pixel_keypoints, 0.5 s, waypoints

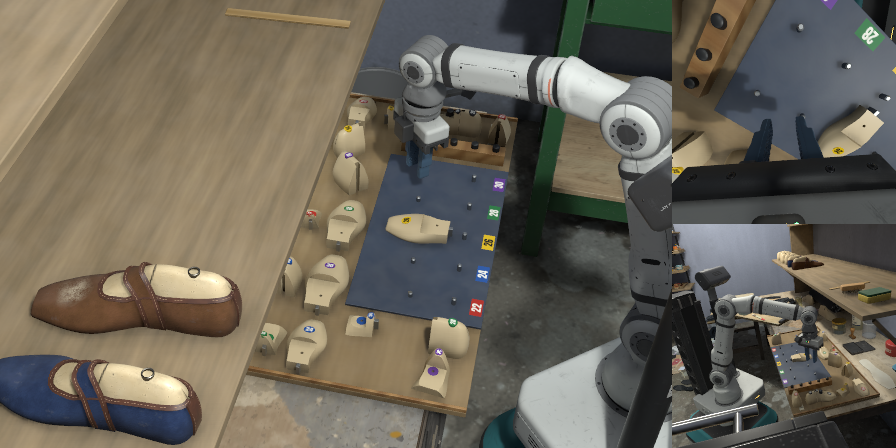R 147 -106 1849, 0 72 70, 46 62 -64, 28. Base. Camera 1293, 0 -72 -70

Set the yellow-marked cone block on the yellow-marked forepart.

R570279540554353533579362543
